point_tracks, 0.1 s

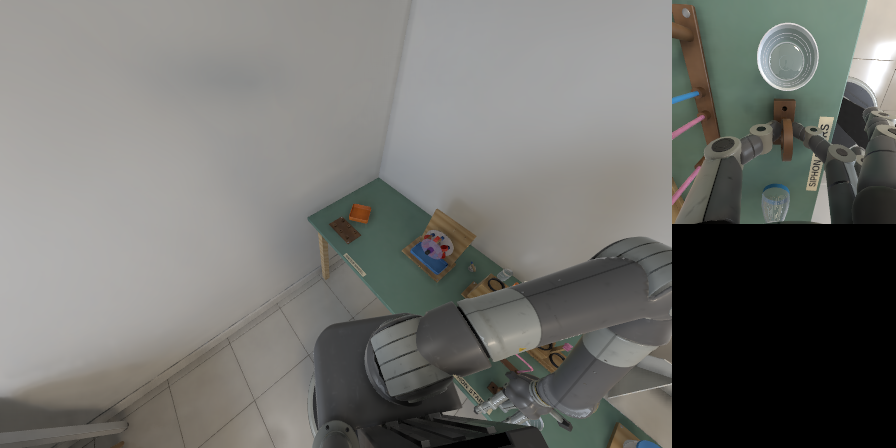R 573 583 767, 0 61 79, -79 48 -38, 7, tips 0 -14 174, 30 108 169, 0 16 178, -30 108 169. Base. Camera 997, 0 -62 -79
0: (525.9, 392.6, 0.673)
1: (504.3, 390.2, 0.772)
2: (500.3, 396.2, 0.762)
3: (0.000, -0.014, 0.174)
4: (0.030, 0.108, 0.169)
5: (0.000, 0.016, 0.178)
6: (-0.030, 0.108, 0.169)
base: (0.000, 0.000, 0.000)

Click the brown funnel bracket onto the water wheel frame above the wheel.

0: (528.4, 392.5, 0.664)
1: (505.8, 390.8, 0.762)
2: (502.8, 395.4, 0.755)
3: (0.000, 0.015, 0.158)
4: (0.030, 0.100, 0.174)
5: (0.000, -0.033, 0.145)
6: (-0.030, 0.099, 0.174)
